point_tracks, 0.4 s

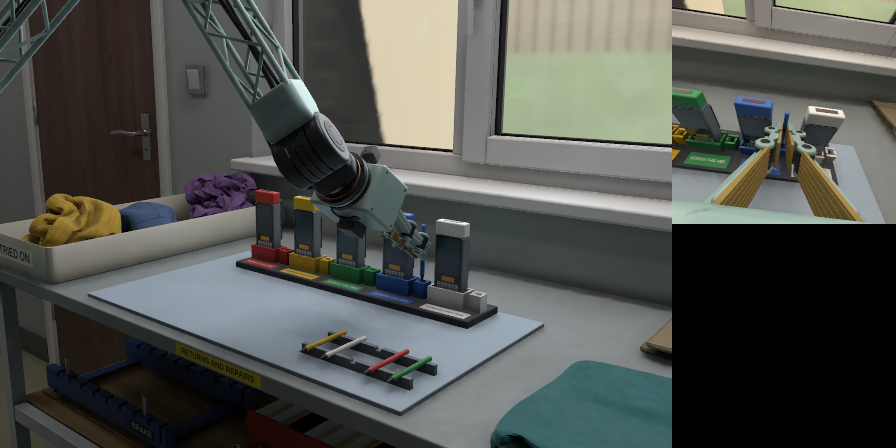R 144 40 1275, 53 43 73, 76 15 -64, 6. Base. Camera 439, 0 -98 -22
0: (382.9, 216.4, 1.187)
1: (409.5, 244.3, 1.283)
2: (421.7, 246.8, 1.266)
base: (0.000, 0.000, 0.000)

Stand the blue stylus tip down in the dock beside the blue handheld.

0: (382.7, 232.7, 1.193)
1: (410.6, 259.6, 1.287)
2: (419.9, 261.6, 1.275)
